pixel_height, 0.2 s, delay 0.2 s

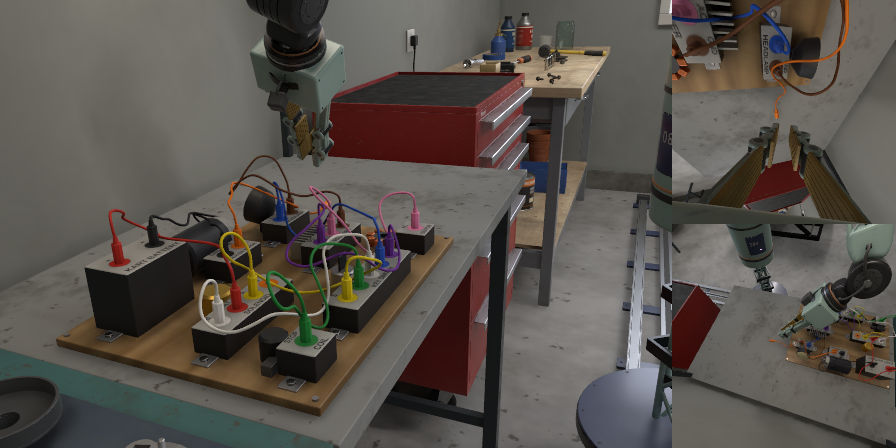R -56 258 1098, 3 78 63, -84 -33 44, 22. Base. Camera 397, -2 34 94, 100 5 0

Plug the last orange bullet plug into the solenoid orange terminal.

R313170089493485463500 B500500500
